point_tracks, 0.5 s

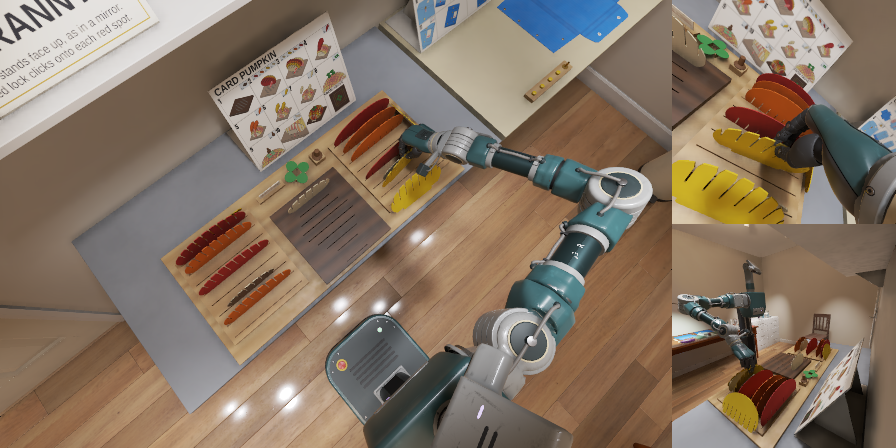R 209 -208 1056, -4 24 97, -67 -73 15, 0, tips 15 41 125, 25 51 126, 6 54 125, -10 42 57, -22 42 52. Base. Camera 1082, 1 -28 -96
0: (416.4, 133.3, 0.940)
1: (408.0, 155.2, 1.055)
2: (403.3, 150.4, 1.058)
3: (0.015, 0.041, 0.125)
4: (0.025, 0.051, 0.126)
5: (0.006, 0.054, 0.125)
6: (-0.010, 0.042, 0.057)
7: (-0.022, 0.042, 0.052)
base: (0.000, 0.000, 0.000)

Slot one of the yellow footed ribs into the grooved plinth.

0: (422.2, 119.9, 0.875)
1: (412.2, 144.8, 0.990)
2: (407.2, 139.7, 0.993)
3: (0.018, 0.057, 0.119)
4: (0.022, 0.042, 0.122)
5: (0.006, 0.046, 0.121)
7: (-0.022, 0.042, 0.051)
